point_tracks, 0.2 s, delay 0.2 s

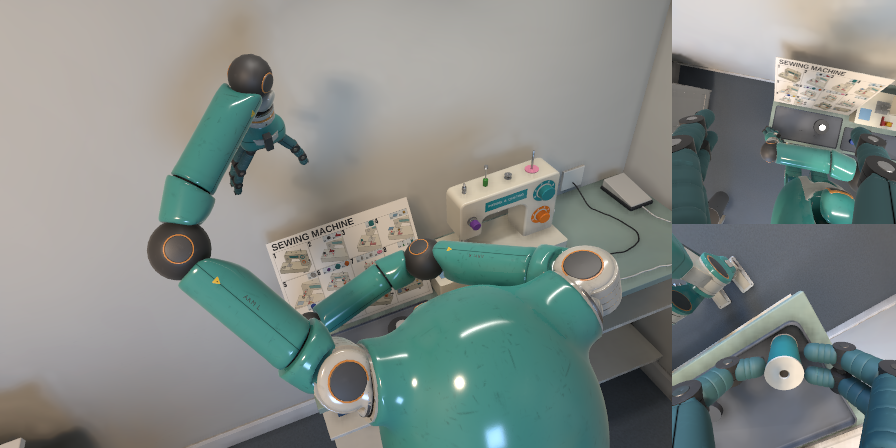R -18 406 1227, 17 74 66, -97 -1 26, 32, tips 0 -24 130, 12 25 130, -12 25 130. L -135 -107 971, 2 57 82, 89 -38 24, 126, tips 0 75 145, 12 -74 147, -12 -74 147. Base. Camera 1136, -17 -74 -65
0: (319.3, 355.4, 1.148)
1: (337.9, 382.3, 1.220)
2: (318.4, 380.3, 1.233)
3: (0.000, -0.024, 0.130)
4: (0.012, 0.025, 0.130)
5: (-0.012, 0.025, 0.130)
10: (259.9, 127.4, 0.872)
11: (301.5, 158.0, 0.989)
12: (234.9, 183.5, 0.954)
13: (0.000, 0.075, 0.145)
14: (0.012, -0.074, 0.147)
15: (-0.012, -0.074, 0.147)
base: (0.000, 0.000, 0.000)

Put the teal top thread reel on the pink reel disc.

0: (319.3, 355.4, 1.148)
1: (336.1, 382.2, 1.221)
2: (320.3, 380.5, 1.232)
3: (0.000, -0.021, 0.130)
4: (0.012, 0.019, 0.130)
5: (-0.012, 0.018, 0.131)
10: (259.9, 127.5, 0.872)
11: (301.5, 158.0, 0.989)
12: (234.9, 183.5, 0.954)
